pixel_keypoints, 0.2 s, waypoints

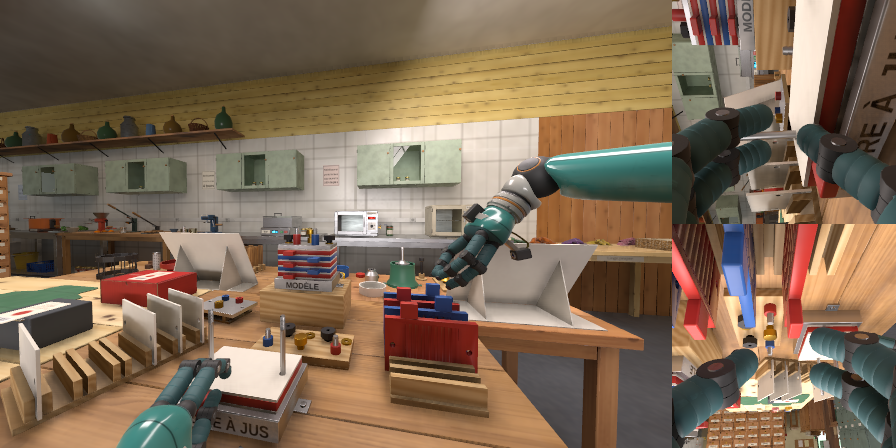R 198 91 412, -67 74 7, -9 1 -100, 30, tips 0 -24 145, 12 23 147, -12 23 147. L -161 213 293, -7 9 99, -3 100 -9, 14, tips 0 16 145, 12 -14 147, -12 -15 146. Base. Head 1 1. Camera 292, 0 -100 -3

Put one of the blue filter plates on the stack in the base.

R670521511616582533626594525t500500500i500501500m500500500 L282895390368780435370731437t500500500i500500500m500500500
